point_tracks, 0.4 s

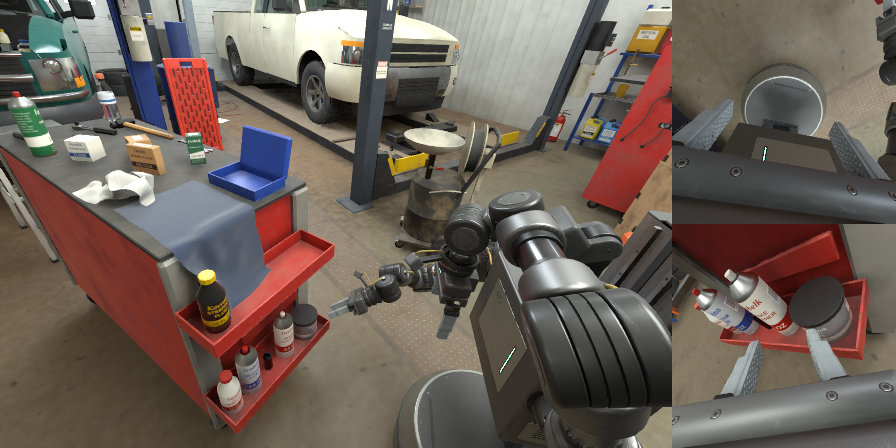R -9 304 1060, -90 41 16, 10 -15 98, 50. L 221 183 643, -5 83 55, 18 -53 83, 110. Camera 1368, 5 -83 -55
0: (363.7, 297.0, 1.041)
1: (331.3, 314.2, 1.025)
2: (333.5, 305.5, 1.094)
10: (454.0, 266.1, 0.578)
11: (435.9, 287.2, 0.697)
12: (442.2, 334.2, 0.590)

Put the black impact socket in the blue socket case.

0: (342.9, 329.7, 0.931)
1: (307.8, 343.9, 0.955)
2: (316.8, 329.7, 1.017)
10: (454.0, 266.2, 0.578)
11: (435.9, 287.2, 0.697)
12: (442.2, 334.3, 0.590)
